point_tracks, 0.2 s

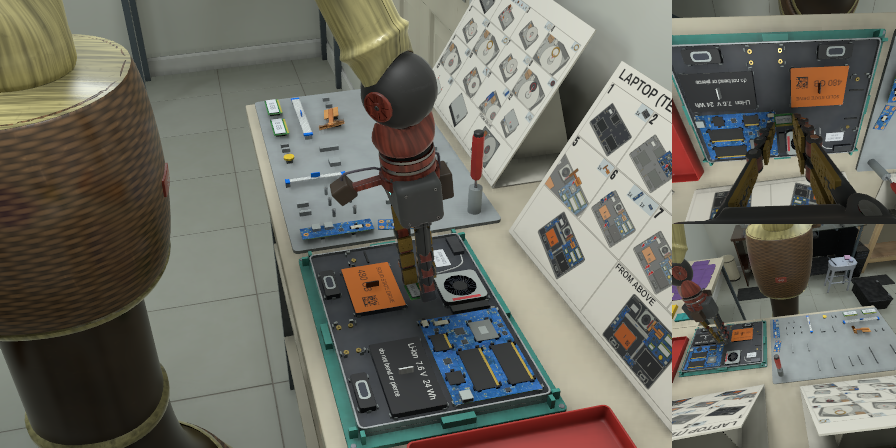R 113 70 972, 16 77 62, -20 -59 79, 28. Camera 1539, -5 -83 -56
0: (412.5, 204.2, 0.899)
1: (427.3, 289.1, 0.953)
2: (416.4, 265.2, 0.991)

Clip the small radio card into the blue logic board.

0: (429.8, 225.6, 0.871)
1: (444.1, 311.6, 0.926)
2: (432.9, 287.8, 0.962)
